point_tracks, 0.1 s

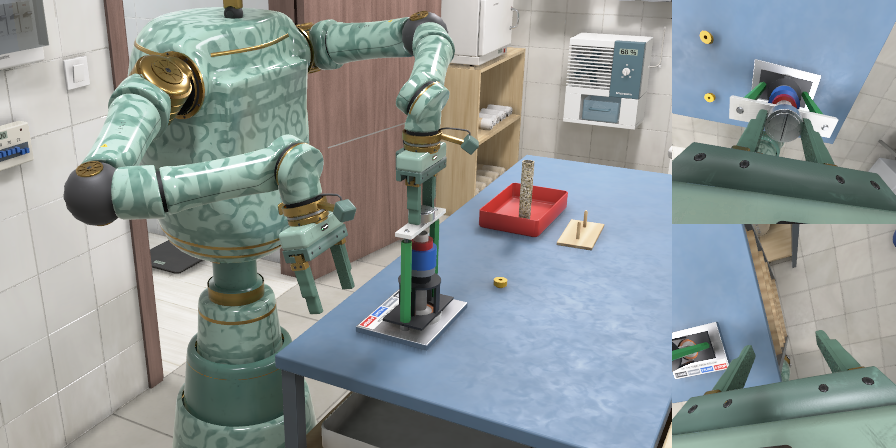R -8 107 1280, 27 94 21, -51 33 -79, 85. L 154 -21 1490, 3 93 37, -51 33 -79, 46. Base. Camera 753, -2 -93 -37
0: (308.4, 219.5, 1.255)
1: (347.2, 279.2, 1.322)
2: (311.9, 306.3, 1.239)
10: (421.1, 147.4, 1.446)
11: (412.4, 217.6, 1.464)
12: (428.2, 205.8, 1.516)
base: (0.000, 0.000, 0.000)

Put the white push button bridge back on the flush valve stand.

0: (308.5, 219.4, 1.255)
1: (347.2, 279.1, 1.322)
2: (312.0, 306.1, 1.239)
10: (420.9, 149.8, 1.447)
11: (413.4, 219.0, 1.469)
12: (426.9, 209.0, 1.514)
